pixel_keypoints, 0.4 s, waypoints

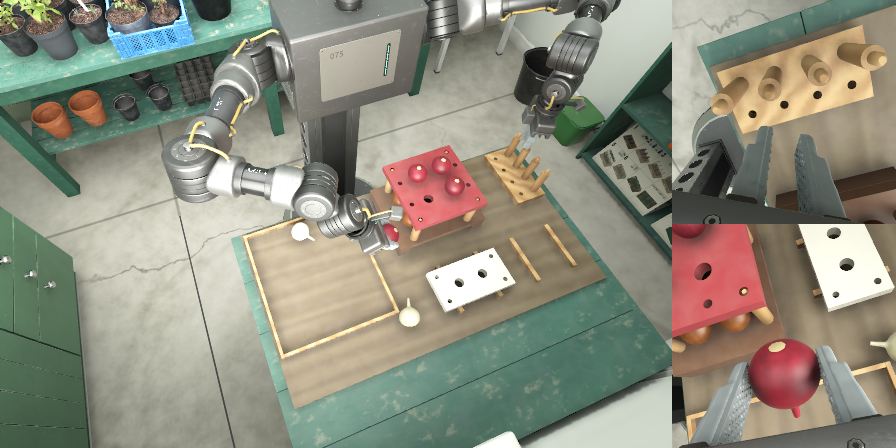R 122 23 946, 55 18 82, 30 87 -40, 50. L 546 -239 1153, 0 47 88, -16 87 -47, 19. Base. Camera 1068, 0 -48 -88

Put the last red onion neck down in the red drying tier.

R542470576573450536585482538 L707329500 B500500500
